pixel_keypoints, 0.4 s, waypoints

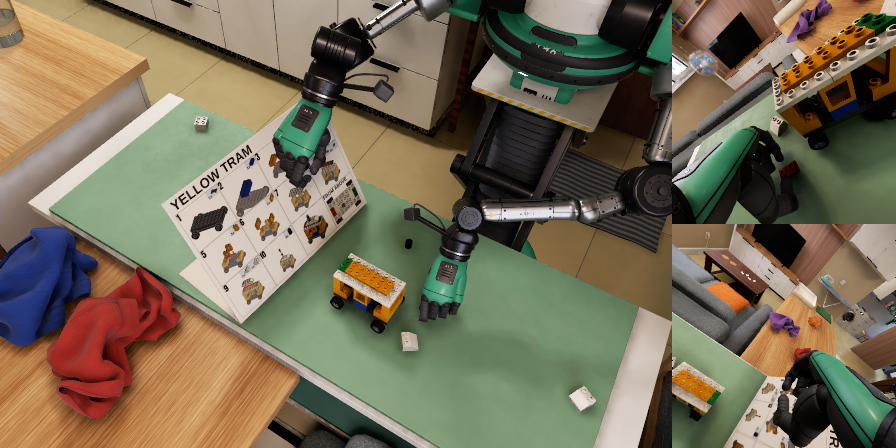R -46 -80 953, 0 61 79, -55 66 -51, 0, tips 18 36 106, 19 58 108, 7 43 74, -10 40 66, -22 39 59. L 193 173 1136, -1 62 78, 38 -72 58, 12, tips 17 -28 106, 18 -67 107, 6 -43 74, -10 -40 66, -21 -39 60. Base. Camera 1017, 0 -62 -78

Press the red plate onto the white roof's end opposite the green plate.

R471353500477424502468436499t500500500i500500500m500501499r500500500l500500500 L600578506593617504588632507t500500499i499500500m501500500r500500500l500500500 B501500500
